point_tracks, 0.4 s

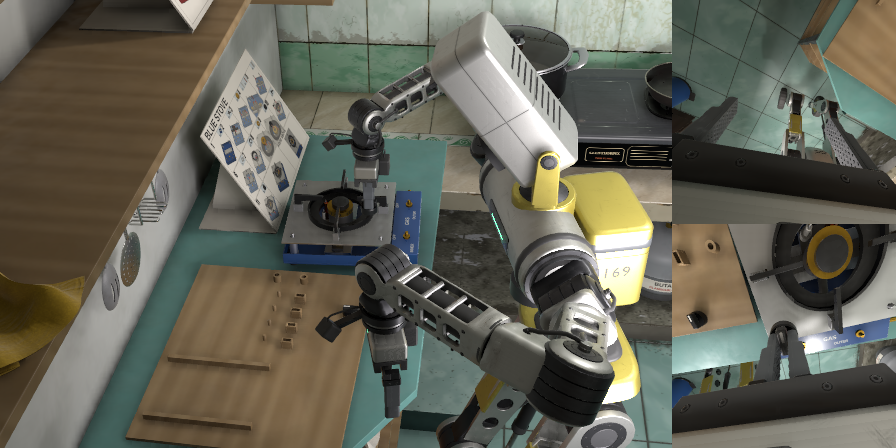R 71 -50 1992, 4 80 60, 13 -60 79, 11. L 74 230 1369, 5 79 61, -11 -60 79, 110. Base. Camera 1338, -5 -79 -61
0: (366.9, 152.9, 1.920)
1: (367.4, 203.9, 1.980)
2: (368.9, 195.6, 2.004)
10: (383.4, 319.0, 1.296)
11: (378.2, 347.0, 1.420)
12: (391.6, 411.6, 1.317)
base: (0.000, 0.000, 0.000)

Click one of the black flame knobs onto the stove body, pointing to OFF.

0: (391.1, 132.3, 1.982)
1: (391.1, 180.8, 2.048)
2: (391.8, 175.6, 2.063)
10: (383.5, 318.9, 1.296)
11: (378.3, 347.0, 1.420)
12: (391.7, 411.5, 1.317)
